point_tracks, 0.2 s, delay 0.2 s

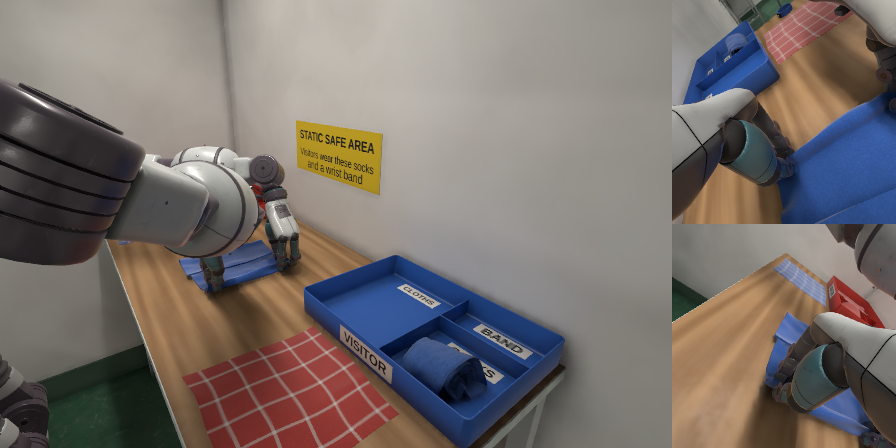R -295 141 890, -6 90 43, -59 -38 72, 1, tips 22 44 153, 30 64 155, 6 65 155. L -145 106 986, -4 91 40, -58 -35 73, 0, tips 22 -45 154, 30 -64 155, 4 -60 154. Base. Camera 477, 1 -93 -36
0: (210.0, 237.2, 0.839)
1: (215.5, 282.9, 0.883)
2: (212.6, 278.8, 0.898)
3: (0.022, 0.044, 0.153)
4: (0.030, 0.064, 0.155)
5: (0.006, 0.065, 0.155)
10: (280.4, 221.7, 0.938)
11: (279.5, 260.7, 0.994)
12: (283.0, 263.9, 0.979)
13: (0.022, -0.045, 0.154)
14: (0.030, -0.064, 0.155)
15: (0.004, -0.060, 0.154)
base: (0.000, 0.000, 0.000)

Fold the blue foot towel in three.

0: (208.9, 234.8, 0.841)
1: (214.9, 281.0, 0.883)
2: (212.0, 277.2, 0.897)
3: (0.025, 0.076, 0.140)
4: (0.029, 0.042, 0.145)
5: (0.007, 0.055, 0.149)
10: (279.6, 219.6, 0.941)
11: (279.1, 259.1, 0.995)
12: (282.6, 262.1, 0.981)
13: (0.025, -0.079, 0.139)
14: (0.028, -0.040, 0.145)
15: (0.007, -0.050, 0.149)
